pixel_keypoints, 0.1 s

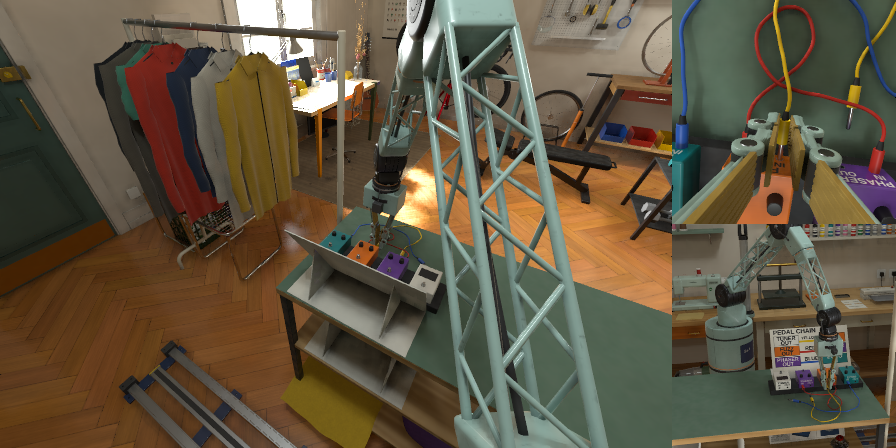R 160 65 1069, 0 78 62, 85 33 -41, 11. Base. Camera 777, 0 -78 -62

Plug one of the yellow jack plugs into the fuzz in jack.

R543489491538526489543529493 B500500500
